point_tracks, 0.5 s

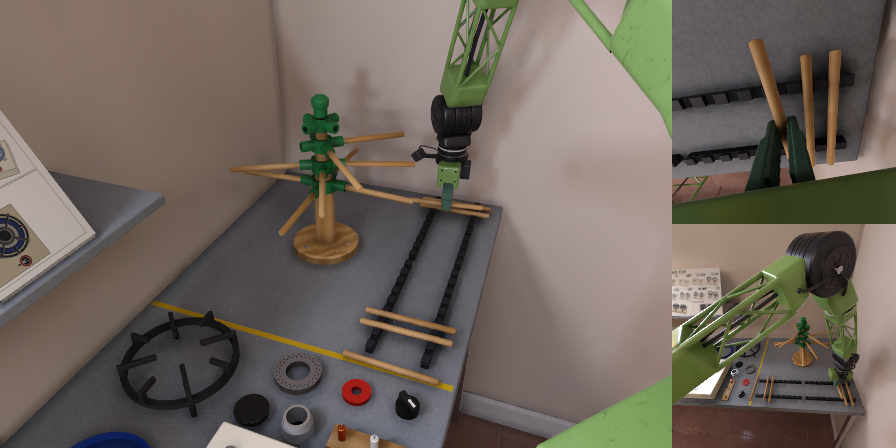R 266 -36 1242, 3 84 54, 27 -53 81, 10. Base. Camera 688, -3 -84 -54
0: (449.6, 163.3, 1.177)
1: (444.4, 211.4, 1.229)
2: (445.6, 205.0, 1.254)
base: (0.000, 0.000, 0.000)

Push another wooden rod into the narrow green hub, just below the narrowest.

0: (416.8, 133.1, 1.177)
1: (416.3, 181.5, 1.232)
2: (412.6, 178.0, 1.248)
